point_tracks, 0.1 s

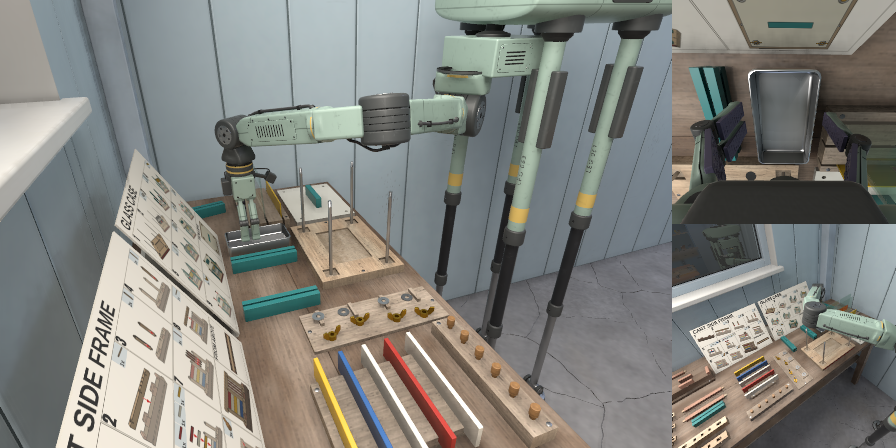R -228 8 1035, 1 89 45, -35 -42 84, 97. Base. Camera 1252, -1 -89 -45
0: (240.7, 182.3, 0.981)
1: (250.1, 236.5, 0.986)
2: (242.4, 216.9, 1.084)
base: (0.000, 0.000, 0.000)

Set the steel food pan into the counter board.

0: (242.3, 192.6, 0.993)
1: (251.6, 246.2, 0.998)
2: (243.8, 226.0, 1.096)
